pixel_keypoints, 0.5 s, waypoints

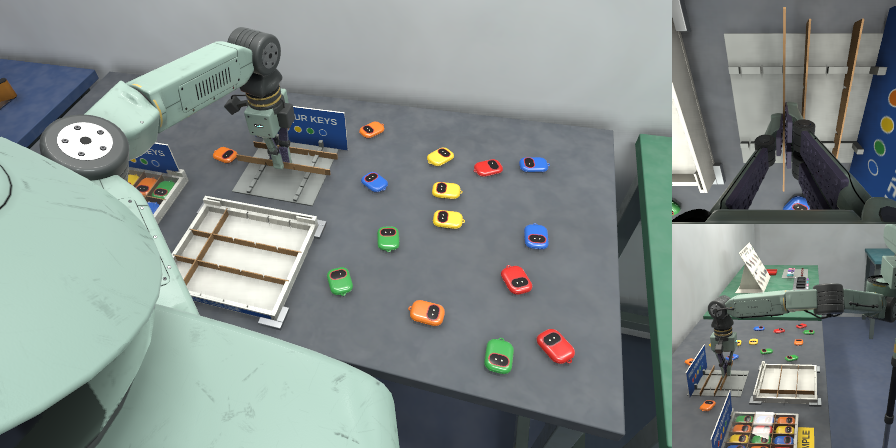R -117 -132 1037, 9 65 76, 31 -74 60, 1. Base. Camera 736, -9 -65 -75

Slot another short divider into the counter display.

R395352448409428454415422448 B500500500
